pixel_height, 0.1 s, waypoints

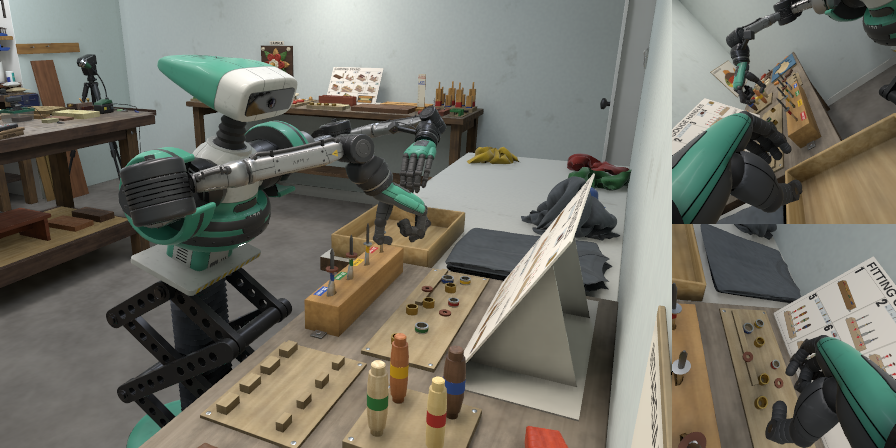R 122 384 1021, 0 100 0, 95 0 31, 20, tips 17 22 107, 17 71 108, 6 43 74, -10 40 66, -21 39 60. L 182 376 1399, -13 94 -32, 35 34 87, 34, tips 15 -22 125, 21 -71 125, 4 -71 126, -12 -72 122, -27 -74 109. Base. Camera 524, 0 32 95, 100 0 0

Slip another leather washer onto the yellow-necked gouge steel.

R431278079500497498500t500499500m500500500r500500500l500500499 L408187150500499500499t500500500i500500500m500500500l500499500 B500500500
